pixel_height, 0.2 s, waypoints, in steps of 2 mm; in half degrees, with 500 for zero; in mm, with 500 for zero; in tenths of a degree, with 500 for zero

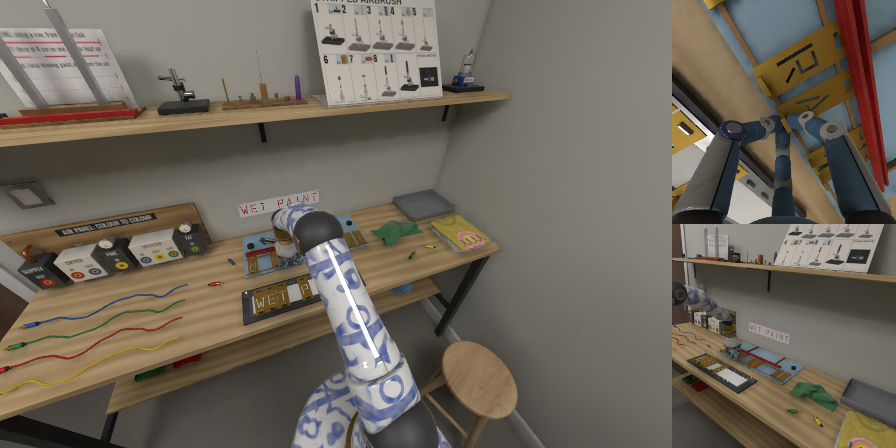R -187 695 629, -7 98 18, 61 -10 79, 5, tips 0 -10 145, 11 6 146, -9 4 145. Base. Camera 1577, 0 62 78, 100 0 0

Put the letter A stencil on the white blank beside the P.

R289261441500500500495t500505497i488494493m509498496 B500500500
